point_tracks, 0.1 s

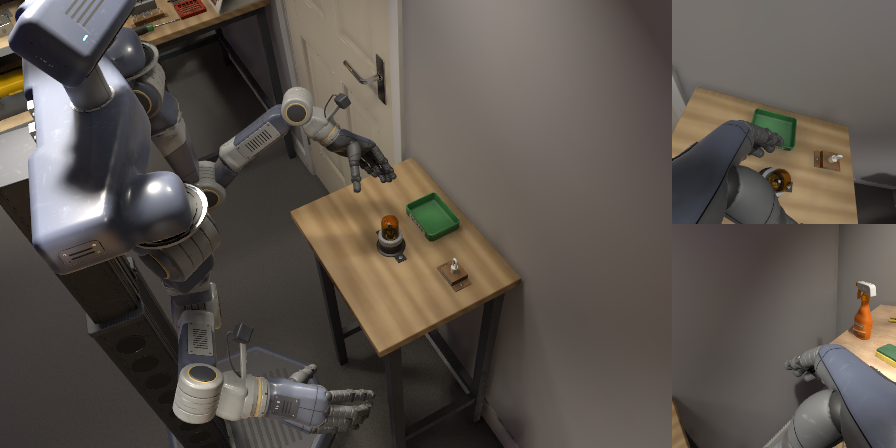R 5 267 1013, 57 -1 82, 79 28 -54, 96, tips 15 -12 123, 21 106 124, 4 106 125, -13 107 122, -28 104 102. L 85 -95 1352, 39 92 -2, -68 28 -67, 96, tips 15 12 123, 21 -106 124, 4 -106 125, -13 -107 122, -28 -104 102. Base. Camera 1197, -10 -64 -76
0: (293.0, 401.1, 0.914)
1: (311.0, 368.7, 1.044)
2: (366.4, 397.8, 0.981)
3: (0.015, -0.012, 0.123)
4: (0.021, 0.106, 0.124)
5: (0.004, 0.106, 0.125)
6: (-0.013, 0.107, 0.122)
7: (-0.028, 0.104, 0.102)
10: (352.2, 130.9, 1.354)
11: (356.2, 186.3, 1.313)
12: (389.6, 174.4, 1.391)
13: (0.015, 0.012, 0.123)
14: (0.021, -0.106, 0.124)
15: (0.004, -0.106, 0.125)
16: (-0.013, -0.107, 0.122)
17: (-0.028, -0.104, 0.102)
base: (0.000, 0.000, 0.000)

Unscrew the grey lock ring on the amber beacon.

0: (294.8, 402.2, 0.914)
1: (312.6, 369.6, 1.044)
2: (368.1, 398.8, 0.981)
10: (353.5, 131.4, 1.353)
11: (357.4, 187.0, 1.312)
12: (390.8, 175.0, 1.390)
base: (0.000, 0.001, 0.000)
